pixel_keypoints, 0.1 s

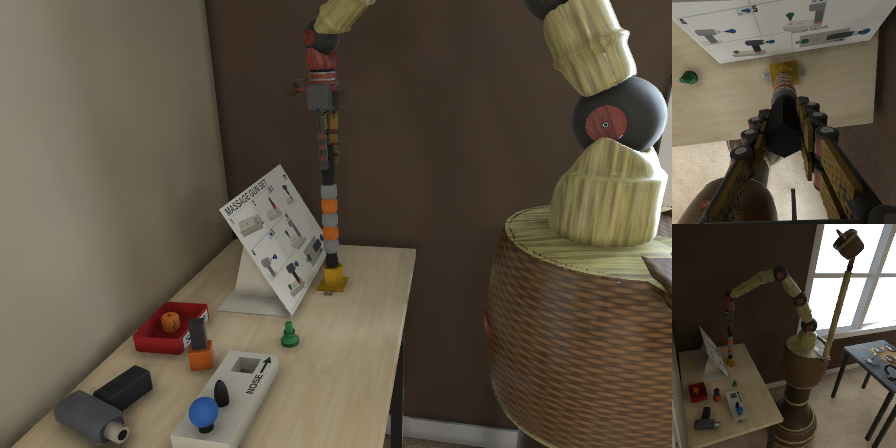R -22 -157 1194, 4 94 34, 32 -33 89, 28. Base. Camera 1370, -4 -94 -35

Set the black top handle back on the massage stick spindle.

R487329500484408497497400504 B500500500
